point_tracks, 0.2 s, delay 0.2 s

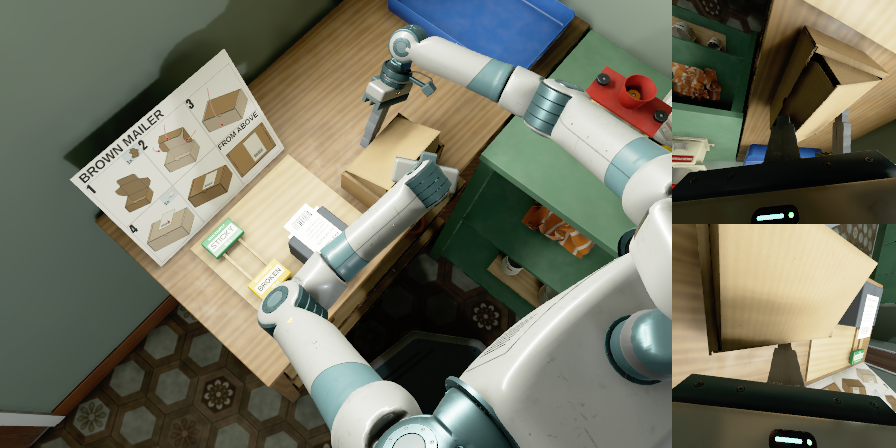R 75 -200 1316, -31 73 61, -60 35 -72, 0. L 199 -133 1229, 13 -24 96, -97 -21 8, 0. Base. Camera 2069, 1 -36 -93
0: (383.9, 98.7, 1.242)
1: (368.1, 140.3, 1.323)
2: (363.5, 142.2, 1.309)
10: (423.5, 172.5, 1.113)
11: (417.6, 163.9, 1.229)
12: (426.2, 165.7, 1.228)
base: (0.000, 0.000, 0.000)

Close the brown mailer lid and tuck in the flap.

0: (384.1, 99.0, 1.243)
1: (368.7, 140.7, 1.324)
2: (364.1, 142.7, 1.309)
10: (423.3, 176.7, 1.127)
11: (416.9, 168.1, 1.244)
12: (425.4, 169.8, 1.242)
